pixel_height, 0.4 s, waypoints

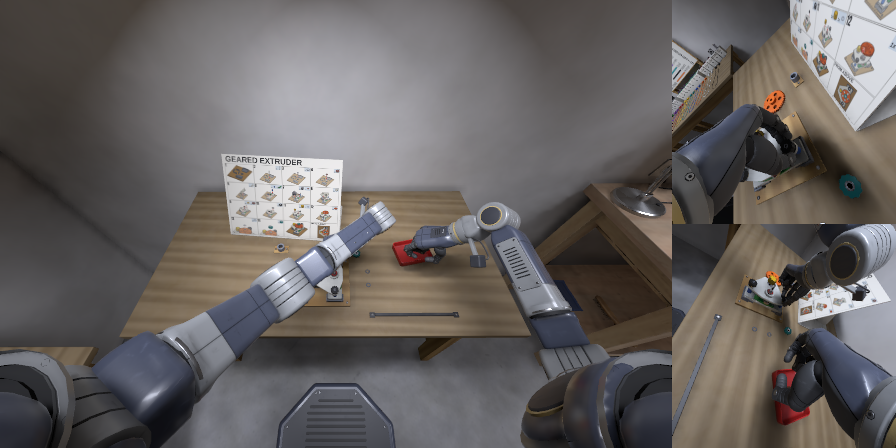R 250 607 369, 0 100 0, -94 0 34, 10, tips 17 29 107, 18 65 108, 6 43 74, -10 40 66, -21 39 60. L -5 664 415, 0 100 0, 100 0 0, 20, tips 15 -29 125, 24 -64 126, 6 -65 125, -10 -40 66, -21 -39 59. Base. Head 0 50. Camera 733, 0 77 64, 100 0 0

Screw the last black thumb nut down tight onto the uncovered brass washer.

R419258127t500500500i500500500m500500500r500500500l501500500 L334256068500506500483t501491497i500506499m500503499r500500499l500500499 B500500500
